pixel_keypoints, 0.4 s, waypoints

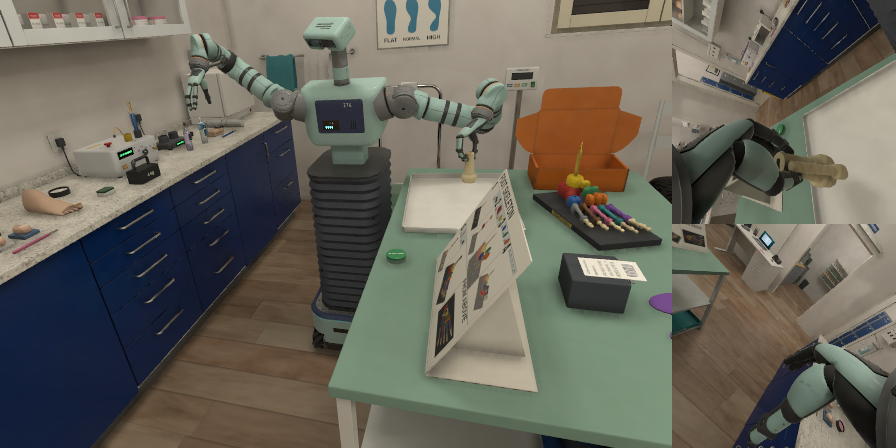R -457 -407 1387, 8 90 44, -27 44 -86, 81, tips 13 -10 103, 18 89 104, 3 90 105. L 412 -208 1265, 18 96 20, 92 -23 31, 20, tips 13 -24 104, 19 -55 105, 2 -56 105. Base. Camera 600, -8 -90 -44

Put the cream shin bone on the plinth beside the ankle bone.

R357264500t500500500 L651319484659376491656379488t502473489i498517494m501511496 B500500500
